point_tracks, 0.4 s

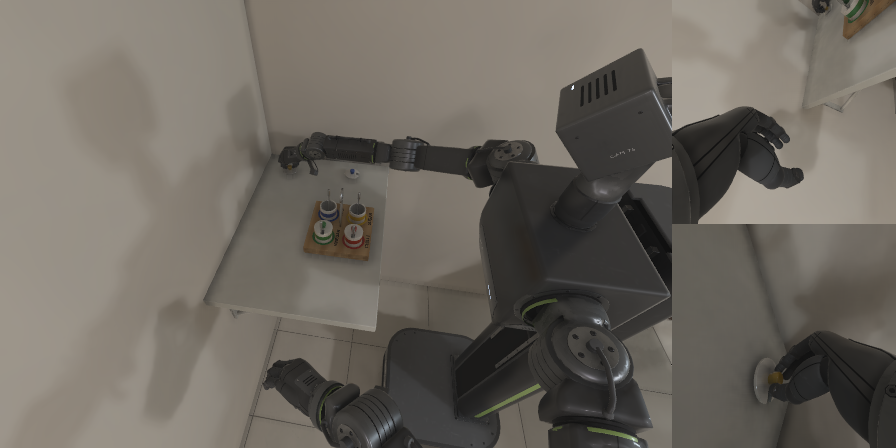R -176 -220 1199, -12 17 98, -99 -6 -11, 13, tips 12 26 105, 17 52 106, 3 52 106, -11 52 102, -24 56 92. L -81 292 555, -42 63 65, 58 74 -34, 36, tips 13 -15 105, 17 -64 105, 4 -63 105, -10 -64 102, -23 -66 92. Camera 804, 1 -64 -77
0: (287.7, 152.8, 1.082)
1: (293.1, 165.5, 1.201)
2: (284.3, 164.8, 1.197)
3: (0.012, 0.026, 0.105)
4: (0.017, 0.052, 0.106)
5: (0.003, 0.052, 0.106)
6: (-0.011, 0.052, 0.102)
7: (-0.024, 0.056, 0.092)
10: (315.2, 366.1, 0.477)
11: (297.8, 403.7, 0.546)
12: (281.0, 374.4, 0.565)
13: (0.013, -0.015, 0.105)
14: (0.017, -0.064, 0.105)
15: (0.004, -0.063, 0.105)
16: (-0.010, -0.064, 0.102)
17: (-0.023, -0.066, 0.092)

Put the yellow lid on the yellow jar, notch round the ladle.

0: (287.9, 153.6, 1.084)
1: (291.5, 165.9, 1.203)
2: (286.2, 165.5, 1.201)
3: (0.014, 0.033, 0.102)
4: (0.017, 0.048, 0.104)
5: (0.003, 0.050, 0.104)
6: (-0.010, 0.046, 0.102)
7: (-0.024, 0.048, 0.091)
10: (315.3, 366.3, 0.477)
11: (297.9, 403.8, 0.545)
12: (281.2, 374.7, 0.565)
13: (0.012, -0.015, 0.105)
14: (0.017, -0.063, 0.105)
15: (0.004, -0.064, 0.105)
